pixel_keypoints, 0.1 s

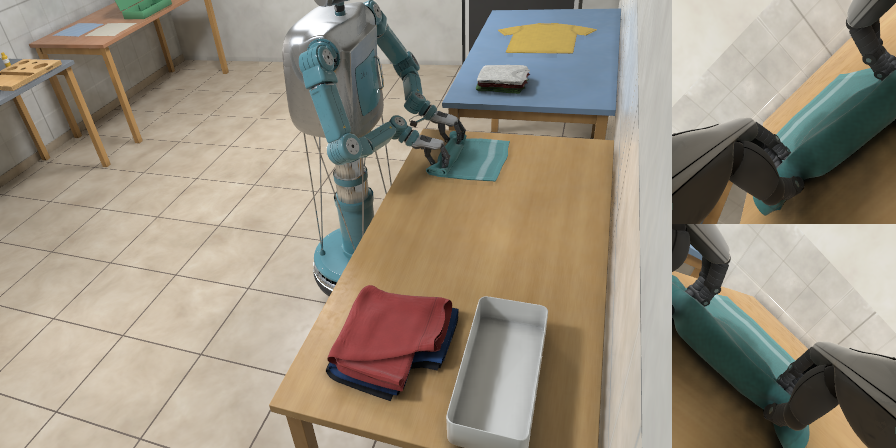R 394 -224 2186, 43 80 43, 82 -15 -56, 17, tips 16 23 125, 21 54 126, 4 57 126. L 474 -328 2314, 43 80 42, -82 15 56, 16, tips 18 -27 124, 23 -57 125, 4 -58 124. Base. Camera 1971, -13 -80 -58

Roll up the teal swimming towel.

R592370501601413499606411503t503538485i498476487m501487494 L607337502616378500620376504t501469487i497520491m500510496 B500500500
